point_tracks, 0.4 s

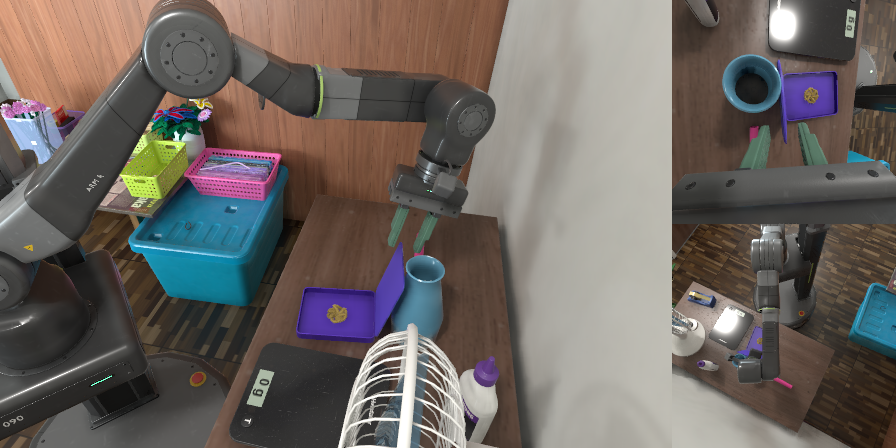R 117 29 707, -26 84 48, -96 -25 -10, 34. Camera 639, -1 -77 -64
0: (431.8, 176.2, 0.649)
1: (420.2, 244.1, 0.709)
2: (389.5, 236.3, 0.704)

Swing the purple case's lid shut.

0: (427.0, 184.8, 0.659)
1: (407.1, 248.9, 0.717)
2: (395.9, 246.1, 0.715)
